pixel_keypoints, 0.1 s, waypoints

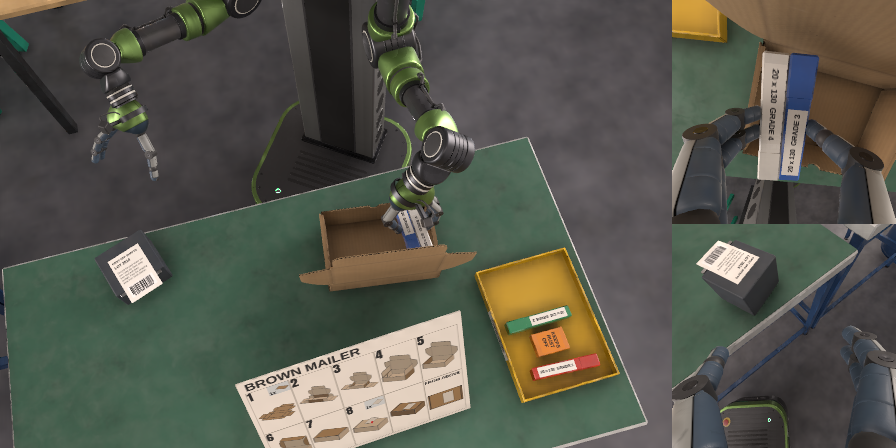R -470 -133 1446, -20 84 50, -94 -32 16, 126, tips 0 -72 146, 12 71 147, -12 71 147. L 162 1 1373, 11 53 84, -96 27 -4, 44, tips 0 30 145, 12 -31 146, -12 -31 146. Base. Camera 2210, -4 -37 -93

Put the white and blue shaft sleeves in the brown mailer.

R293336500321425500262395500t500499500i500500500m500500500 L562464498549510501572506499t500479494i500518495m500518496 B500500500
